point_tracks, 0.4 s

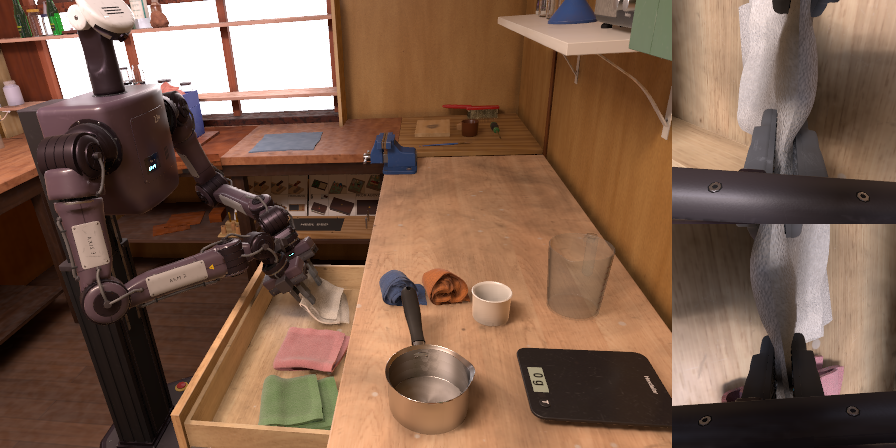R -73 202 1314, 57 71 40, 82 -46 -34, 10. L -59 164 1396, 54 83 15, -82 47 34, 11. Base. Camera 1514, -7 -91 -42
0: (279.2, 268.9, 1.266)
1: (302.7, 302.1, 1.319)
2: (311.9, 297.3, 1.309)
10: (290.6, 246.3, 1.377)
11: (309.7, 283.9, 1.401)
12: (318.6, 279.2, 1.390)
base: (0.000, 0.000, 0.000)

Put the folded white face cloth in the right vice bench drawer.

0: (275.2, 272.9, 1.271)
1: (297.4, 306.1, 1.326)
2: (305.4, 302.5, 1.318)
10: (287.0, 249.8, 1.382)
11: (304.6, 287.6, 1.407)
12: (312.2, 284.1, 1.399)
